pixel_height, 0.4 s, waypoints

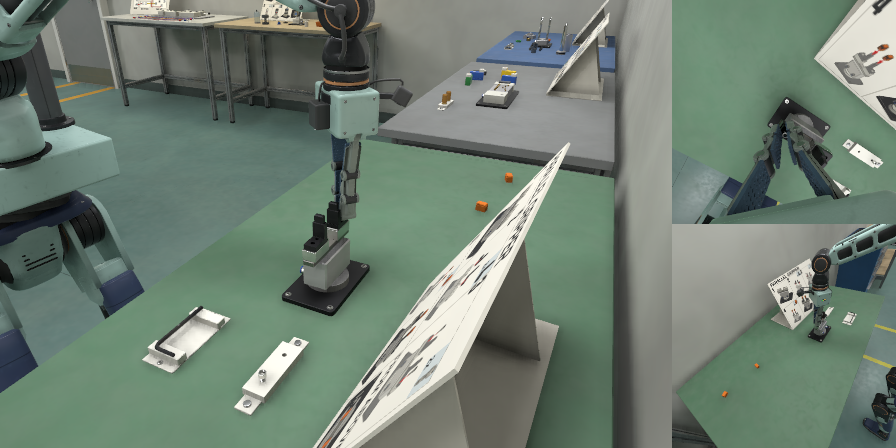R 12 333 677, -1 100 0, 37 0 -93, 11. Base. Camera 455, 0 48 88, 100 0 0

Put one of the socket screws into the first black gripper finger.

R341202122500420500504 B500500500
